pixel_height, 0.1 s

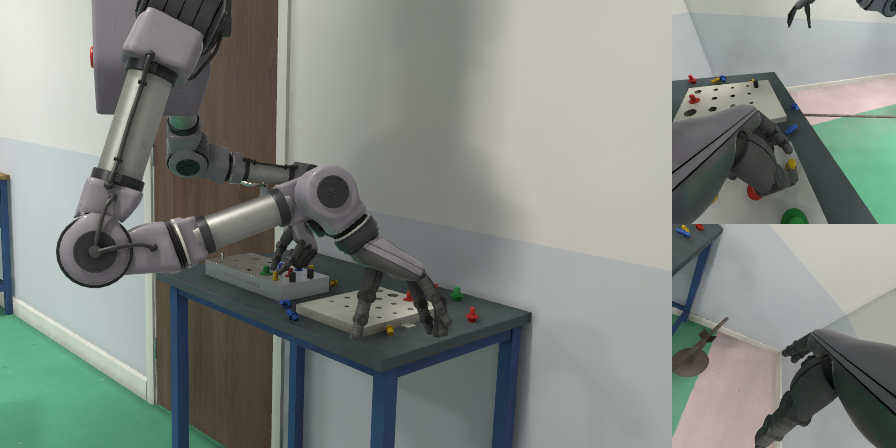R 95 342 1033, 5 98 -18, 96 1 29, 96, tips 15 -12 123, 26 105 124, 5 106 125, -16 106 122, -40 102 103. L -121 436 1754, -51 81 -29, -63 -13 77, 11, tips 15 -27 124, 22 -63 126, 5 -44 68, -11 -41 61, -27 -39 56. Base. Camera 500, 1 18 98, 100 -3 0

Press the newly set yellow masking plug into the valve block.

R395328158 L279263074505519487502t500501500i500497500m500500505r500500503l500501503 B500500500
